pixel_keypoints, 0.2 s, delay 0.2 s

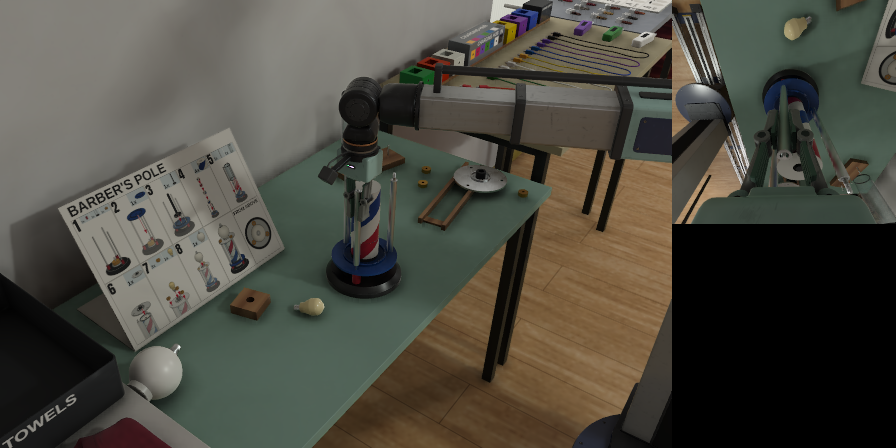R 43 -26 1267, -1 82 57, -80 -35 50, 13. Base. Camera 893, 0 -83 -56

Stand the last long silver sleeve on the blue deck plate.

R523407507527491507515484505 B500500500
